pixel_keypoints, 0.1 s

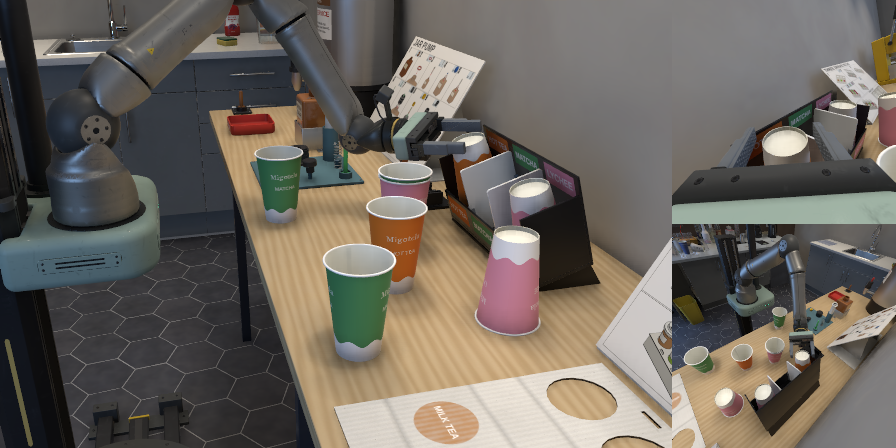R 233 -156 1189, 85 8 -51, -47 54 -70, 77. Camera 502, 0 -92 -39

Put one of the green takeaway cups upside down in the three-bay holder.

R563361501633346500613381501
